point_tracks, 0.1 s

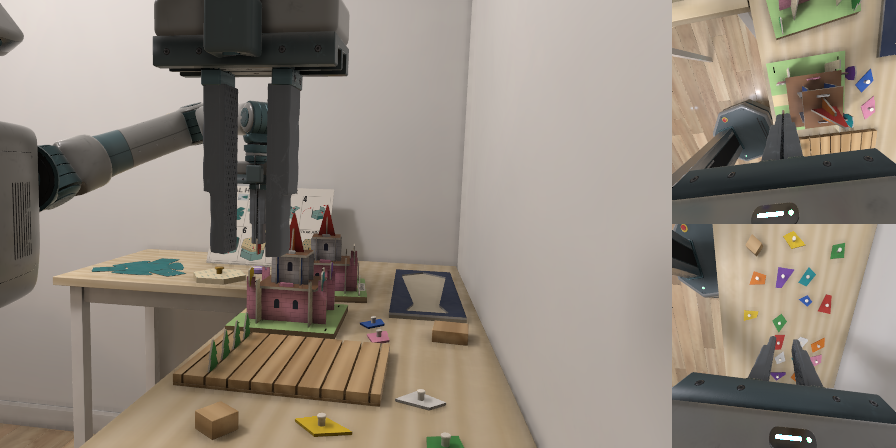R -63 10 374, -3 99 10, 98 5 -21, 30. L -170 31 1124, -3 99 10, 99 5 -15, 2. Base. Camera 340, 3 -99 -11
0: (251.7, 67.7, 0.362)
1: (217.7, 234.2, 0.379)
2: (282.2, 238.1, 0.369)
10: (258.6, 182.3, 1.113)
11: (262.3, 237.3, 1.123)
12: (252.8, 236.8, 1.126)
base: (0.000, 0.000, 0.000)

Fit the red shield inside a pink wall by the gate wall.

0: (251.8, 67.2, 0.362)
1: (217.7, 233.5, 0.380)
2: (282.2, 237.4, 0.369)
10: (264.9, 189.6, 1.163)
11: (268.2, 242.1, 1.174)
12: (259.8, 241.7, 1.177)
